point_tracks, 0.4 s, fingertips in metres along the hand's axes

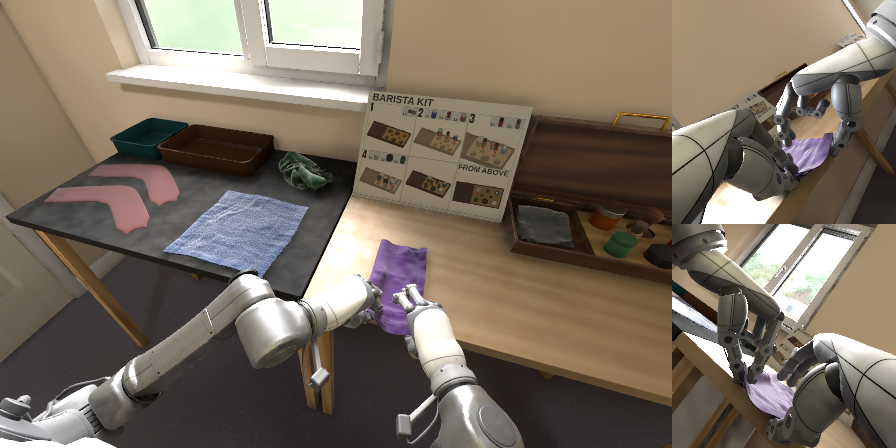R 132 181 588, -11 7 99, -11 -99 6, 50, tips 13 18 134, 26 83 135, 7 84 135, -11 44 71. L 74 173 600, 44 41 80, -67 75 -2, 0, tips 17 -40 135, 25 -54 135, 8 -54 136, -11 -47 60. Base. Head 17 41. Camera 549, 0 -75 -66
0: (428.6, 334.0, 0.469)
1: (405.1, 334.4, 0.586)
2: (400.8, 298.0, 0.590)
3 thumb: (0.013, 0.018, 0.134)
4 index: (0.026, 0.083, 0.135)
5 middle: (0.007, 0.084, 0.135)
6 ring: (-0.011, 0.044, 0.071)
10: (347.9, 297.5, 0.504)
11: (369.0, 314.2, 0.600)
12: (375.7, 306.6, 0.600)
13 thumb: (0.017, -0.040, 0.135)
14 index: (0.025, -0.054, 0.135)
15 middle: (0.008, -0.054, 0.136)
16 ring: (-0.011, -0.047, 0.060)
base: (0.000, 0.000, 0.000)
head: (0.299, 0.722)

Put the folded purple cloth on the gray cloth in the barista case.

0: (429.2, 332.4, 0.467)
1: (405.6, 332.6, 0.583)
2: (401.6, 301.6, 0.589)
3 thumb: (0.014, 0.023, 0.134)
4 index: (0.025, 0.078, 0.135)
5 middle: (0.007, 0.078, 0.135)
6 ring: (-0.011, 0.043, 0.071)
10: (348.1, 297.6, 0.504)
11: (369.1, 314.2, 0.600)
12: (375.8, 306.6, 0.601)
13 thumb: (0.021, -0.069, 0.124)
14 index: (0.021, -0.041, 0.130)
15 middle: (0.005, -0.040, 0.128)
